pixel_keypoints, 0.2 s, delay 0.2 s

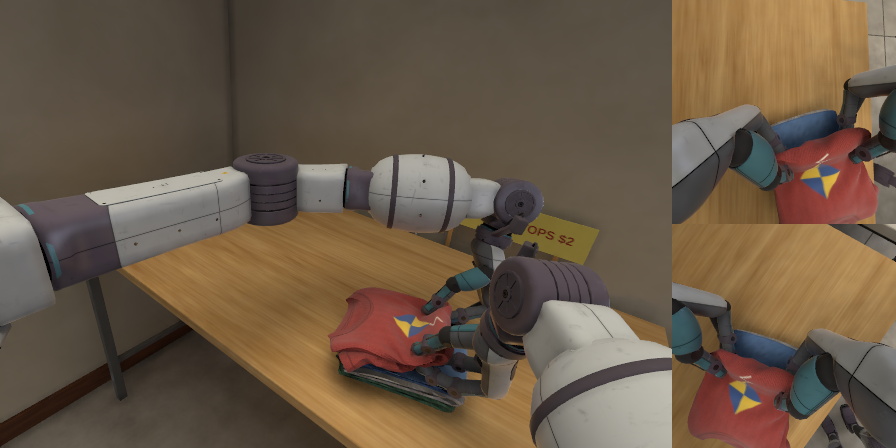R 150 215 570, -63 24 73, 54 82 19, 4, tips 20 36 154, 30 60 154, 6 61 155. L 191 173 677, -84 52 13, -53 -82 -19, 0, tips 20 -40 154, 28 -61 154, 6 -59 154. Base. Camera 1321, 9 -89 -44

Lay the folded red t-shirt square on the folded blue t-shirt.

R669704499592692500597706498t503515497i499492497m501495498 L658587496598628496604640496t504467488i500519492m500506496 B500500500
